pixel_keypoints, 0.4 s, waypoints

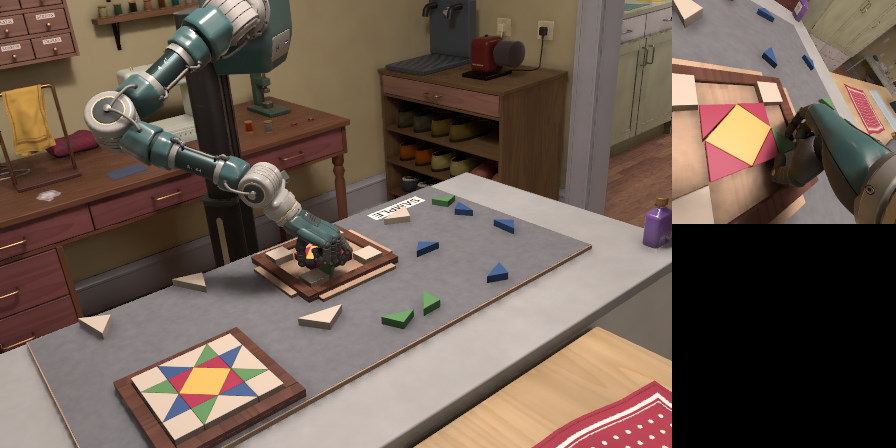R -23 91 1302, 9 90 43, 99 -2 -17, 19, tips 17 23 107, 17 70 108, 7 43 73, -10 41 64, -22 39 58. Base. Camera 664, -9 -90 -42

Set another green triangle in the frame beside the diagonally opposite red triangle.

R542490428534575432557575431t500498500i500503500m500500500r500499502l501500502
